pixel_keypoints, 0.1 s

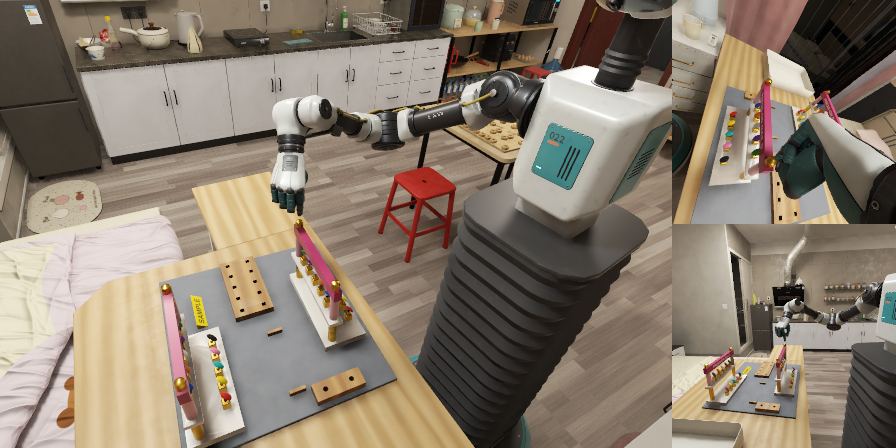R -89 -29 926, 0 81 59, -3 59 -81, 0, tips 23 43 84, 18 45 124, 6 44 75, -10 40 67, -22 39 60. Base. Camera 801, 5 -78 -62

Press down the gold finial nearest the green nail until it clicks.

R456405516461475499461480498t499500499i499503501m500500500r500500500l500500499 B500500500
